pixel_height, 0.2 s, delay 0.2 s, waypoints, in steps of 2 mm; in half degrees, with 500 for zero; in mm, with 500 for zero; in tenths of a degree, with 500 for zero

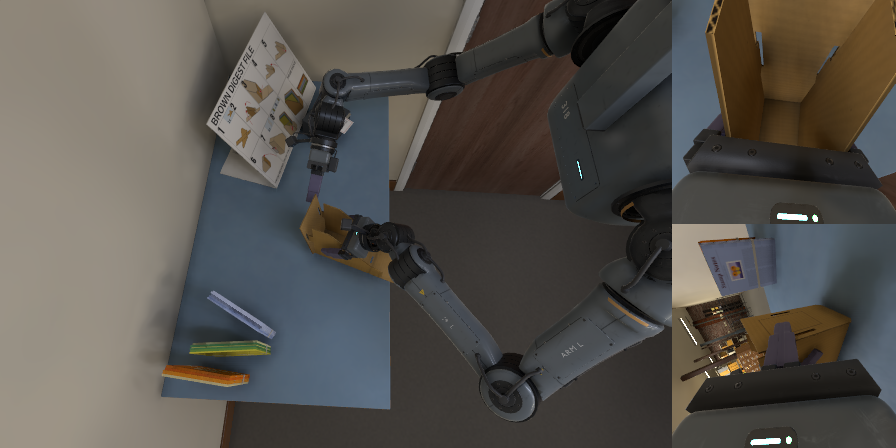R -42 844 415, -21 50 -84, 8 86 50, 0. L 18 912 335, -65 71 28, 40 0 92, 88. Base. Camera 1828, 2 93 38, 100 -2 0

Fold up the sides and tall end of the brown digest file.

R315199491500501500500 L334236456500500499499 B500500500
